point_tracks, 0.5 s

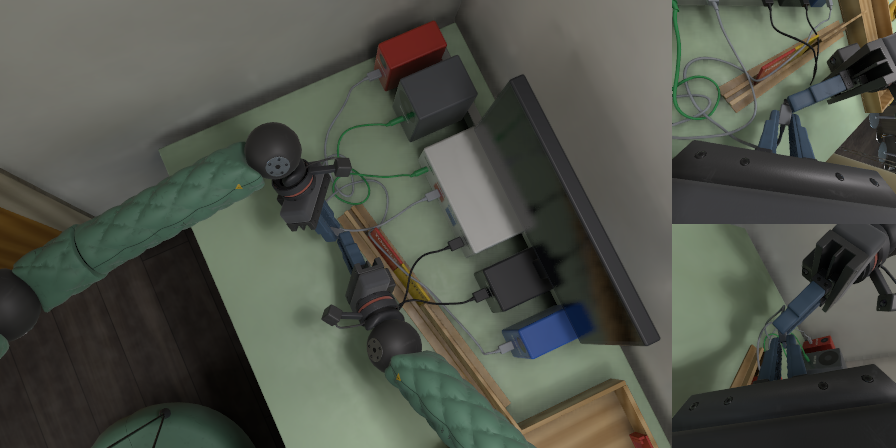R 17 31 1224, -37 -80 47, 13 -54 -83, 9. L -9 10 1227, 42 59 69, -22 80 -56, 15. Base. Camera 2133, 2 -16 -99
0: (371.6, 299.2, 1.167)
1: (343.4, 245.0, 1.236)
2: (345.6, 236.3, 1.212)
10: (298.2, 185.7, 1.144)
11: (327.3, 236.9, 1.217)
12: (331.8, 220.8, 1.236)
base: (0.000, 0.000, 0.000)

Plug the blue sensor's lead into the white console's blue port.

0: (371.8, 299.2, 1.167)
1: (342.5, 248.7, 1.246)
2: (346.8, 232.5, 1.201)
10: (298.5, 186.1, 1.144)
11: (328.5, 234.0, 1.221)
12: (331.0, 224.9, 1.232)
